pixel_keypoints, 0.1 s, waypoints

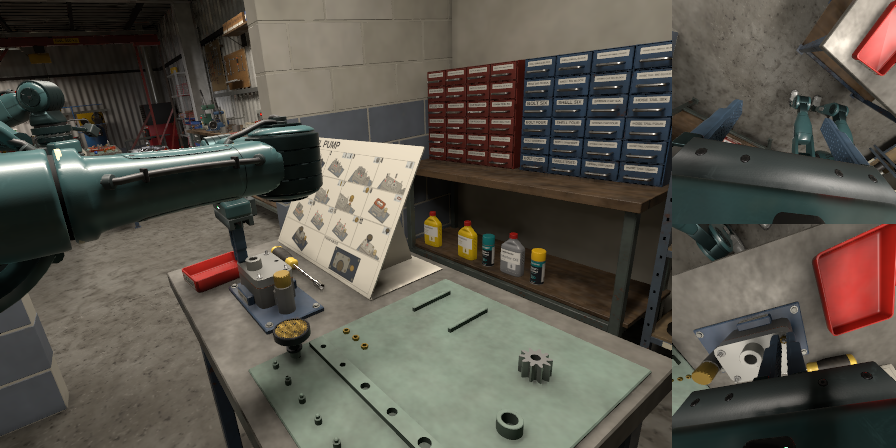R -193 63 788, 10 94 33, -50 -24 83, 9. L -566 -57 842, 10 94 32, 81 11 -57, 110. Base. Camera 376, -10 -94 -33

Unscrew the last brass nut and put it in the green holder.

R393460500409546509401544491 L221376500 B500500500
